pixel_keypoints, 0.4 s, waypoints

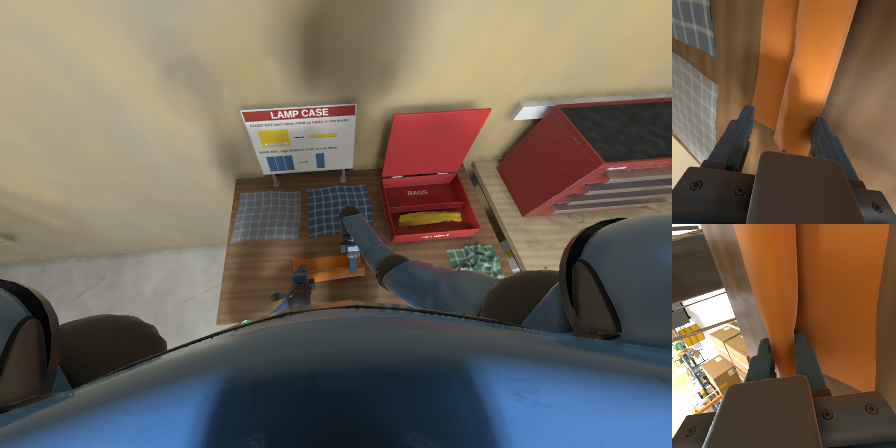R 68 179 906, 7 95 31, -7 -30 95, 24. L -127 203 878, -7 -14 99, 8 99 14, 62. Base. Head -6 63. Camera 919, 0 -46 -89

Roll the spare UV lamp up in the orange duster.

R514524500517568506515562494 L465600525468585521466563511 B500499500
